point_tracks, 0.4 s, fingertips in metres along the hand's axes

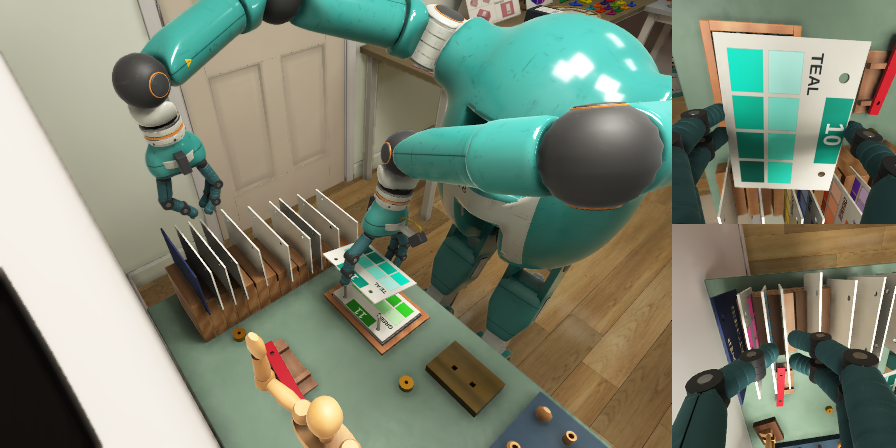R -242 -30 726, 9 70 71, 80 -48 37, 8, tips 0 -13 145, 12 11 146, -12 12 146. L 66 80 766, -17 80 57, -78 24 -58, 101, tips 0 62 146, 12 -57 146, -12 -57 147. Base. Camera 1472, -1 -73 -68
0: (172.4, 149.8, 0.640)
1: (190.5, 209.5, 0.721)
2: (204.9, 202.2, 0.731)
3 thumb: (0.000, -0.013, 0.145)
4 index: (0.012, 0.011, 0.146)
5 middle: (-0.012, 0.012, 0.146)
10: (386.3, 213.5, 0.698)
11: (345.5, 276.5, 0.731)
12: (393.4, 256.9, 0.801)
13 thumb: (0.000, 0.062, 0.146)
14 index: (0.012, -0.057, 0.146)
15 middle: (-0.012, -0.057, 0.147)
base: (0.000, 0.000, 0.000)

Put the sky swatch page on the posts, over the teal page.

0: (170.6, 162.0, 0.666)
1: (182.7, 220.0, 0.742)
2: (197.0, 213.5, 0.755)
4 index: (0.012, 0.012, 0.146)
5 middle: (-0.012, 0.011, 0.146)
10: (382.8, 230.2, 0.708)
11: (357.8, 289.7, 0.765)
12: (398.2, 262.5, 0.813)
13 thumb: (0.000, 0.056, 0.147)
14 index: (0.012, -0.051, 0.147)
15 middle: (-0.012, -0.051, 0.148)
